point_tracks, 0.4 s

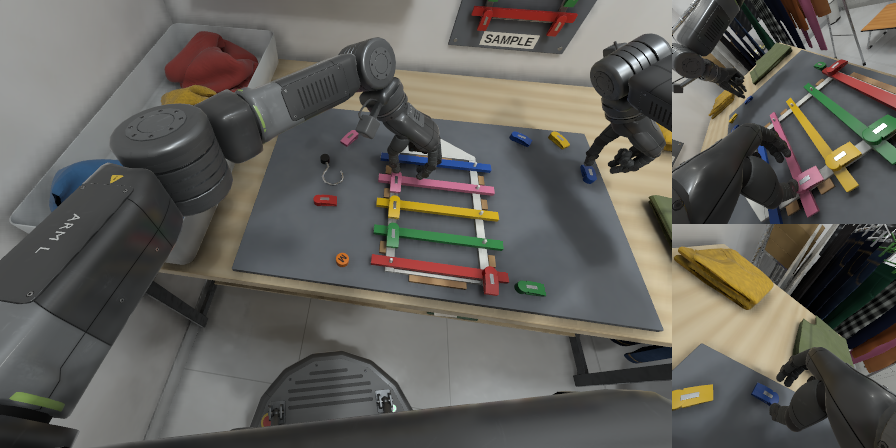R 553 -127 618, 0 52 86, 97 22 -13, 31, tips 15 24 125, 24 70 126, 6 70 126, -10 40 66, -21 39 59. L 147 -110 603, 1 52 86, -98 -15 11, 32, tips 15 -24 124, 24 -70 125, 7 -70 125, -10 -40 66, -21 -39 59. Base. Head -5 54. Camera 521, 1 -52 -86
0: (655.9, 113.4, 0.515)
1: (589.2, 159.3, 0.622)
2: (616.2, 164.0, 0.615)
3: (0.015, 0.024, 0.125)
4: (0.024, 0.070, 0.126)
5: (0.006, 0.070, 0.126)
6: (-0.010, 0.040, 0.066)
7: (-0.021, 0.039, 0.059)
10: (421.8, 120.2, 0.500)
11: (395.0, 166.8, 0.606)
12: (420.8, 170.1, 0.600)
13: (0.015, -0.024, 0.124)
14: (0.024, -0.070, 0.125)
15: (0.007, -0.070, 0.125)
16: (-0.010, -0.040, 0.066)
17: (-0.021, -0.039, 0.059)
base: (0.000, 0.000, 0.000)
head: (-0.093, 0.945)

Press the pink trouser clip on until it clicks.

0: (656.0, 113.4, 0.515)
1: (589.3, 159.3, 0.621)
2: (616.2, 164.1, 0.614)
3: (0.015, 0.025, 0.125)
5: (0.006, 0.071, 0.126)
7: (-0.021, 0.039, 0.058)
10: (424.2, 127.8, 0.513)
11: (396.9, 171.9, 0.619)
12: (422.2, 175.5, 0.614)
16: (-0.010, -0.040, 0.065)
17: (-0.021, -0.039, 0.060)
head: (-0.093, 0.944)
